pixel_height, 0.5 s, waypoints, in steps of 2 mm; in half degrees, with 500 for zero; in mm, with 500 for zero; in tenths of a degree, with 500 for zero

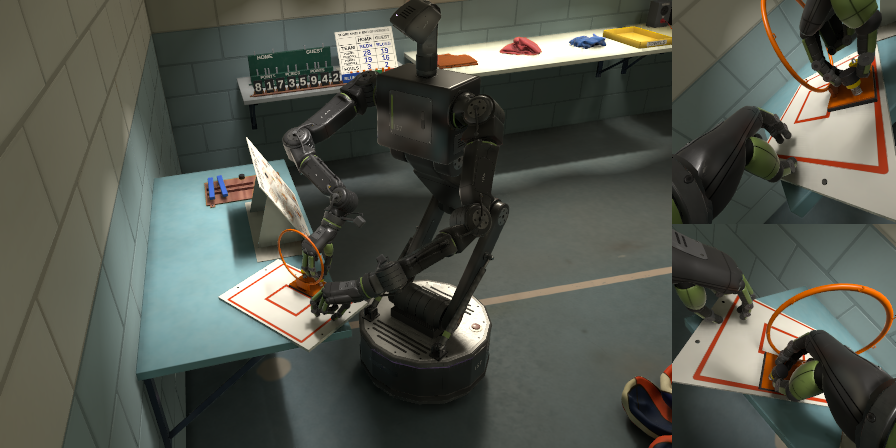R -101 957 1347, -1 100 -10, -83 -6 -56, 17, tips 14 31 124, 24 63 126, 6 63 125, -10 40 65, -21 39 59. L -83 985 1199, -41 91 3, 91 41 -9, 30, tips 15 -25 124, 24 -69 125, 6 -70 125, -10 -40 66, -22 -39 59. Base. Camera 1724, -3 51 86, 100 6 0

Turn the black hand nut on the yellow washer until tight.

R319273384498607491484t501505499i500496500m500497499r499500497l501500498 L327315365500500499513t500512502i500500500m500500500r500500500l500500500 B500500500
